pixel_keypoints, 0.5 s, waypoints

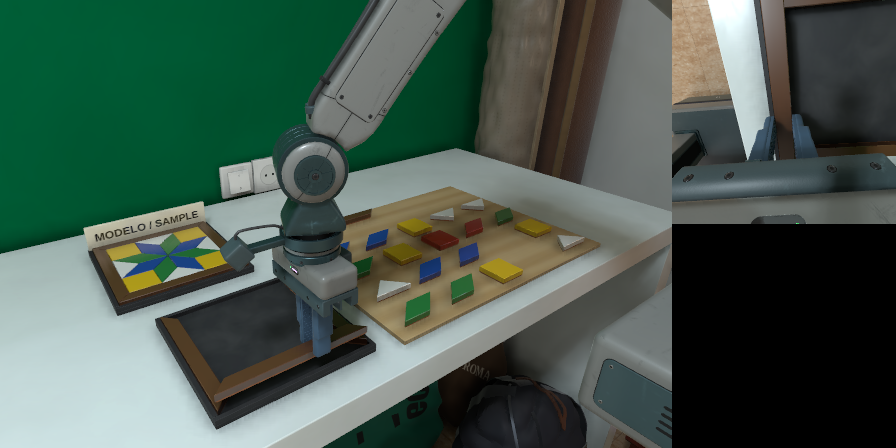R -26 140 580, 1 91 43, -58 -34 74, 19. Base. Camera 418, 0 -91 -42

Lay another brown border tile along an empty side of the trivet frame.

R476550501487688504472666498 B500500500
